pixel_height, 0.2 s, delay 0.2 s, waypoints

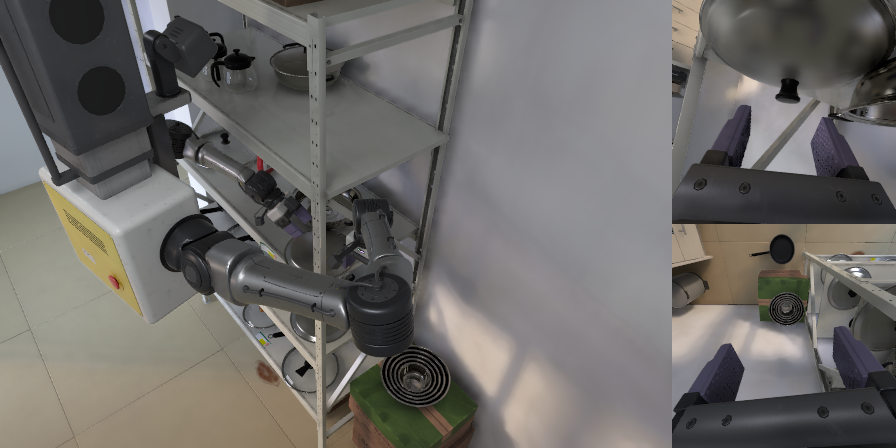R 83 846 795, 0 100 0, -76 0 65, 94. L -93 997 1126, 69 68 -25, 34 0 94, 64. Base. Camera 1484, 1 66 75, 100 -1 0

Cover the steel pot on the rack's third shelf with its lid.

R365270639500500500500 L305222498498498496500 B500500500
